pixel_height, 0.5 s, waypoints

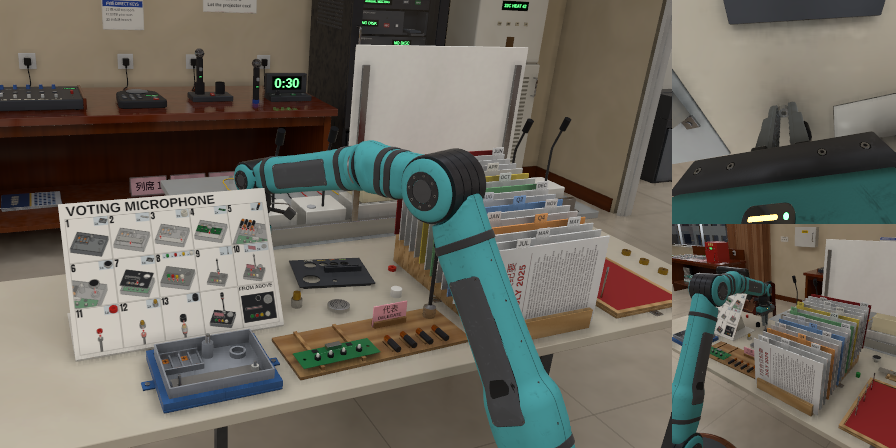R -157 708 1500, 0 100 0, 41 0 -91, 13. Base. Camera 737, 2 37 93, 100 -7 0

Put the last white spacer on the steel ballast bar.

R243200203500500500495
